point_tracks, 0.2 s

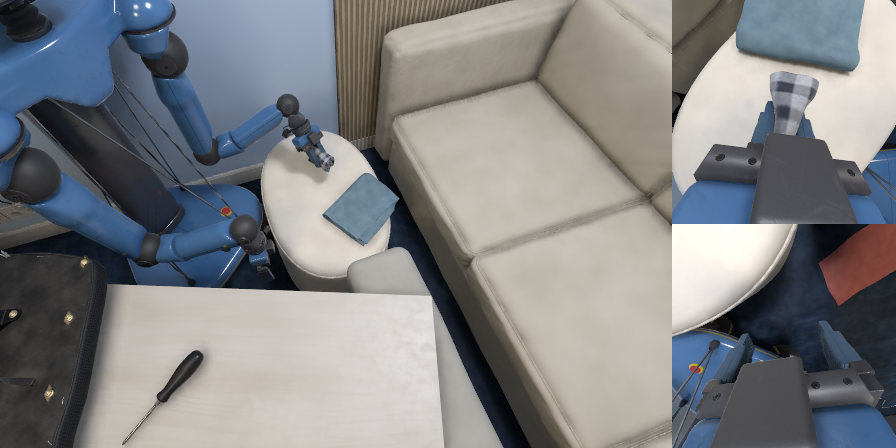R -219 125 1155, 11 50 86, 21 83 -51, 94. L -53 -226 1298, 47 72 51, -64 68 -37, 27. Camera 1497, -4 -50 -86
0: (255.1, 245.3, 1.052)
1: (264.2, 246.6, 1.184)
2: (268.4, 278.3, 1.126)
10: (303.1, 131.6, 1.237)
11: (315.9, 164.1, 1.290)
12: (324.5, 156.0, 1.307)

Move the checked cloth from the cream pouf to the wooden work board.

0: (255.2, 245.3, 1.052)
1: (264.3, 246.6, 1.184)
2: (268.5, 278.3, 1.126)
10: (303.0, 129.5, 1.226)
11: (316.9, 161.5, 1.280)
12: (323.8, 155.1, 1.294)
